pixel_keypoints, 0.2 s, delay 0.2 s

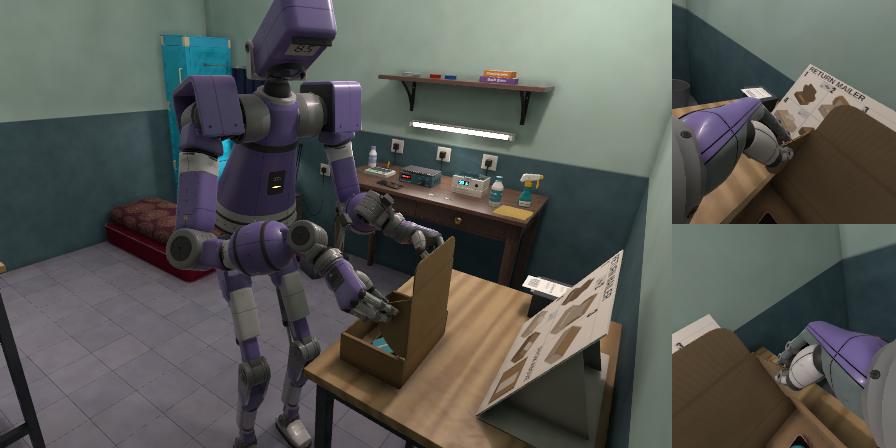R 102 168 809, 80 57 20, -4 37 -93, 0, tips 16 40 124, 24 55 126, 7 53 124, -10 43 56. L 242 102 988, 26 82 -51, -94 9 -34, 0, tips 16 -39 124, 24 -55 126, 7 -53 125, -10 -43 56. Base. Camera 1429, 5 -93 -38

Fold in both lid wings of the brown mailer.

R496572563544622539543630540t501512496i498490496m499494497r500499500 L562511502583572506590570509t502490496i498508497m499506497r500501501 B500500500
